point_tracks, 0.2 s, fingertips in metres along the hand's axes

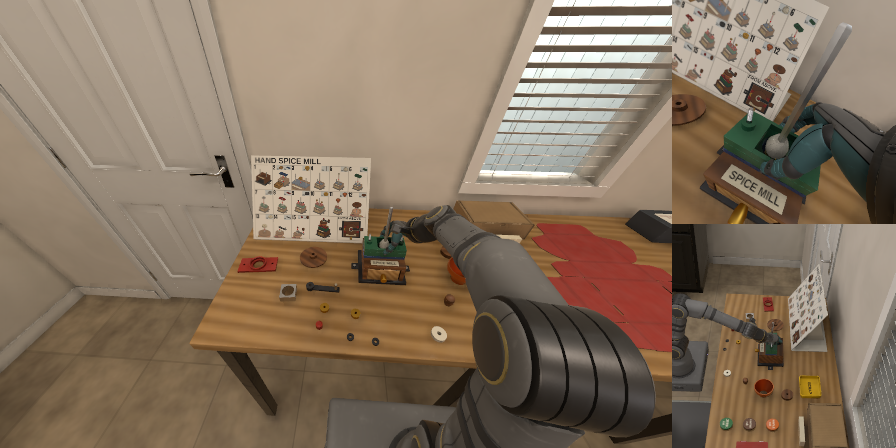R 147 60 666, -41 70 59, 6 -62 78, 50, tips 13 9 105, 20 71 105, 5 71 105. Base. Camera 571, 0 -78 -63
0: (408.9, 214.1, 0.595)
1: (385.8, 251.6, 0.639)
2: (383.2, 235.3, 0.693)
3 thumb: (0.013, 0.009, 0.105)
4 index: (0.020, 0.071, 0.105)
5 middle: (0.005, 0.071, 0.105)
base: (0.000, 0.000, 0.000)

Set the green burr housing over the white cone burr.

0: (408.6, 214.5, 0.596)
1: (385.3, 250.4, 0.644)
2: (383.2, 237.0, 0.689)
